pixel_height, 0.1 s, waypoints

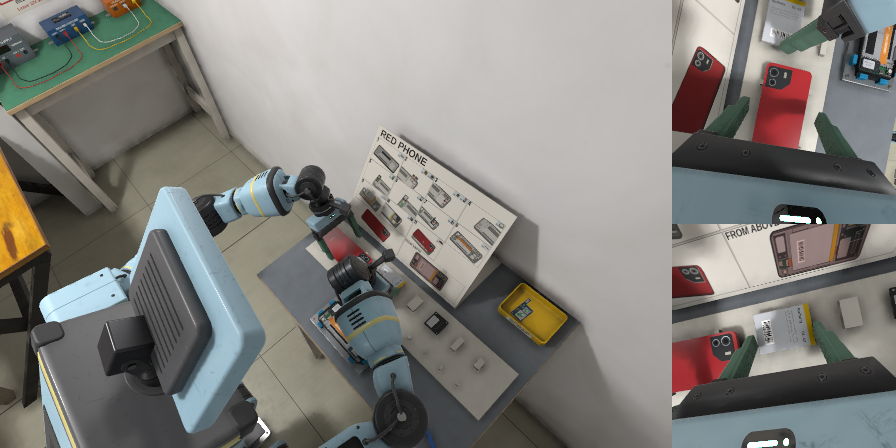R 16 994 473, 39 86 32, 66 -2 -75, 78. L -87 970 577, 32 87 -38, -76 0 -65, 92. Base. Camera 1025, -9 83 55, 99 11 0

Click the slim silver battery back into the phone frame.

R383278041500500500490 B500500500
